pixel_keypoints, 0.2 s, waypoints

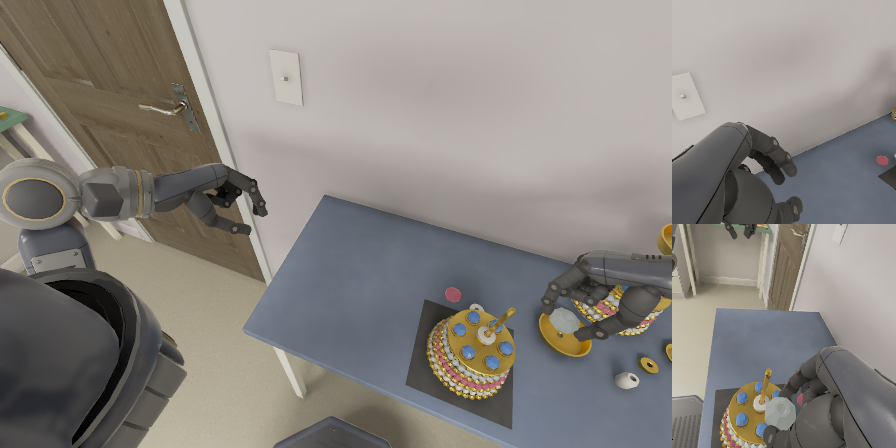R 314 129 404, -31 79 53, -63 -59 51, 17, tips 15 25 124, 15 68 125, 7 45 63, -10 43 56, -22 42 51. L -133 -9 462, 57 56 61, -49 82 -30, 19, tips 15 -30 124, 24 -64 125, 6 -64 125, -10 -40 66, -21 -40 59. Base. Camera 630, 0 -65 -76

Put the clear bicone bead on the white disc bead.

R771516494708625504692608485t500517495i503483496m500500500r500500500l500500500 L347412500406507499422473502i500500500r500500500l499500499 B500500500
